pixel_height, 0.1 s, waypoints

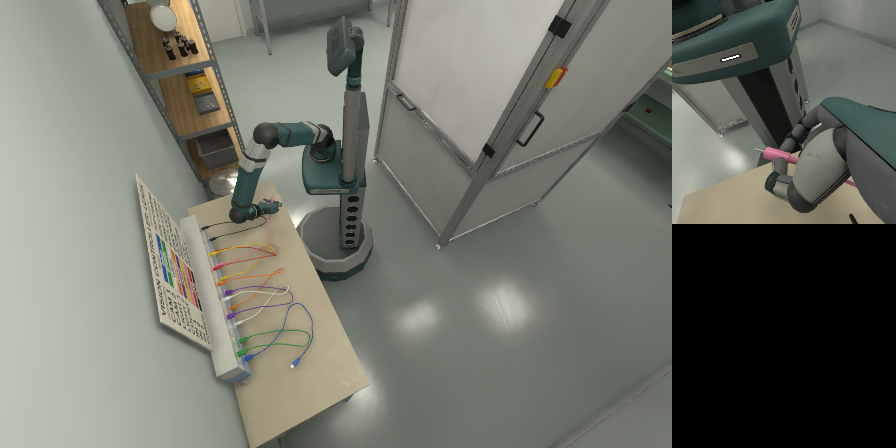R -298 1200 899, -5 57 82, 97 21 -8, 2, tips 18 34 106, 19 56 108, 7 45 63. Base. Camera 1283, 1 84 54, 100 -1 0

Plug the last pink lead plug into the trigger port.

R272200094506513521498t501510495i502491495m500500500 B500500500
